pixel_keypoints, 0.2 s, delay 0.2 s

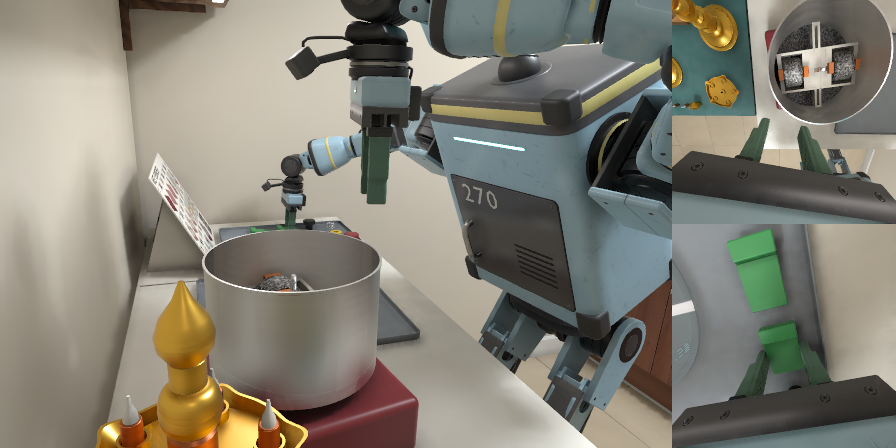R -154 11 1584, -9 96 27, -29 -28 91, 43. L 42 -41 544, -2 96 28, -8 -28 96, 40. Base. Camera 1261, 2 -96 -28

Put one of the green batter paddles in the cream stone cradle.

R455440493455497495451491490 L535254502526411501534426513 B500500500
